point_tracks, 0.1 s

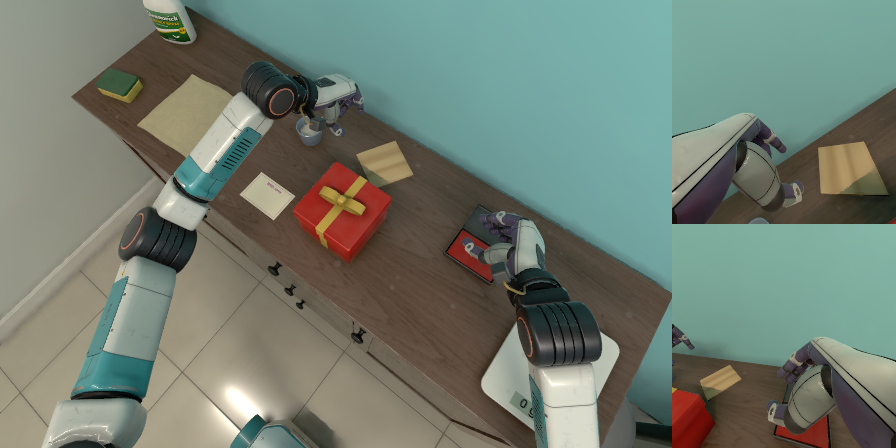R 241 13 635, -44 -17 88, 67 -72 19, 35, tips 15 23 122, 21 72 123, 4 72 123, -12 73 120, -27 73 107. L 32 -217 783, 32 38 87, -65 76 -9, 25, tips 15 -17 122, 15 -78 123, 6 -36 87, -8 -31 78, -18 -32 71. Camera 1552, -5 -38 -92
0: (543.6, 246.7, 0.528)
1: (468.1, 242.8, 0.629)
2: (487.3, 219.3, 0.640)
3: (0.015, 0.023, 0.122)
4: (0.021, 0.072, 0.123)
5: (0.004, 0.072, 0.123)
6: (-0.012, 0.073, 0.120)
7: (-0.027, 0.073, 0.107)
10: (331.2, 77.9, 0.679)
11: (343.1, 126.8, 0.781)
12: (357.1, 111.0, 0.785)
13: (0.015, -0.017, 0.122)
14: (0.015, -0.078, 0.123)
15: (0.006, -0.036, 0.087)
16: (-0.008, -0.031, 0.078)
17: (-0.018, -0.032, 0.071)

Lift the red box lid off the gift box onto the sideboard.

0: (536.6, 242.3, 0.545)
1: (464.6, 240.5, 0.647)
2: (483.0, 217.0, 0.657)
3: (0.015, 0.022, 0.122)
4: (0.021, 0.073, 0.123)
10: (349.2, 82.5, 0.713)
11: (354.5, 129.0, 0.817)
12: (369.7, 115.3, 0.820)
16: (-0.009, -0.031, 0.077)
